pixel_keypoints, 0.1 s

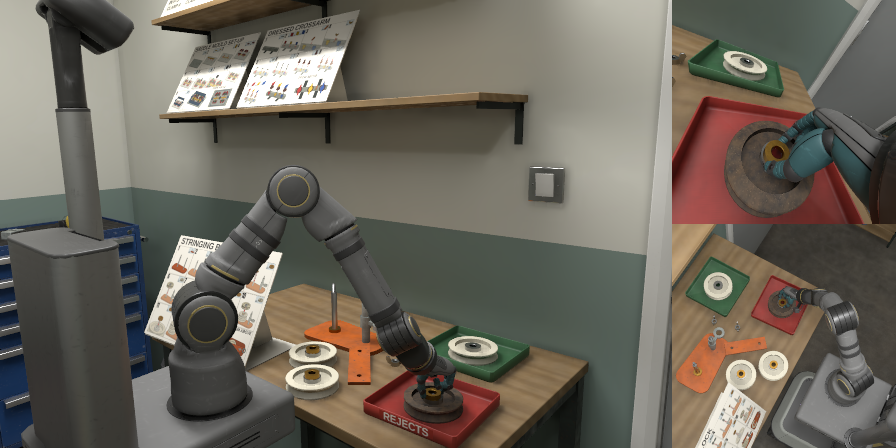R 199 341 1067, -5 86 50, 96 -10 27, 16, tips 13 18 104, 13 57 105, 6 37 60. Base. Camera 574, -2 -98 -18

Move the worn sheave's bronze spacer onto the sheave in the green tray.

R605674498591742500601739496t501512497i501488497m500500497 B500500500
